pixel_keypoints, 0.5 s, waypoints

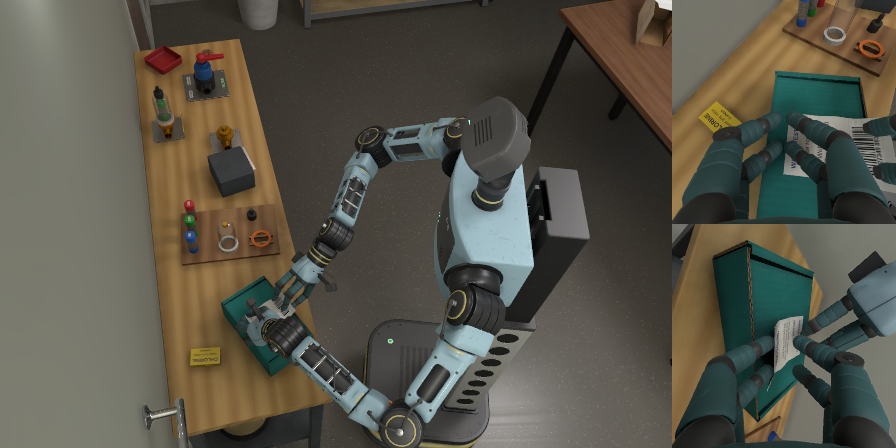R -132 197 1518, -60 78 17, -41 -12 -90, 18, tips 18 -17 132, 19 17 131, -19 17 131, -19 -20 131. L -213 249 1487, -50 1 87, 73 -54 42, 3, tips 19 10 131, 19 -10 131, -19 -9 130, -19 8 131. Base. Camera 1470, 5 -57 -82

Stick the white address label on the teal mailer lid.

R481564499454612504445610501t500500500i500500500m500501500r500501499 L433658503417645501412651504i500500500m500496502r500500500 B500500500
